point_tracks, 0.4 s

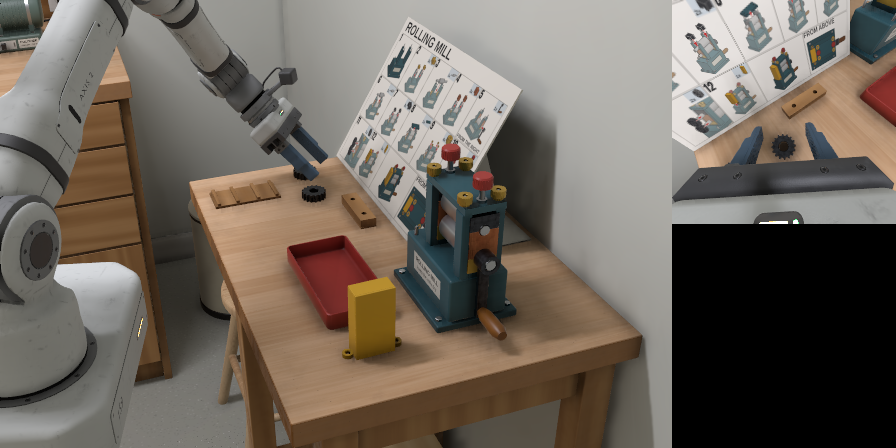R -36 -106 1469, 70 68 22, -21 49 -85, 60. Base. Camera 1551, -3 -87 -49
0: (265.7, 114.5, 1.443)
1: (319.6, 153.4, 1.503)
2: (308.9, 172.9, 1.435)
base: (0.000, 0.000, 0.000)

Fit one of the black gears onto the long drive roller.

0: (264.3, 127.7, 1.463)
1: (317.6, 165.3, 1.523)
2: (307.2, 185.0, 1.455)
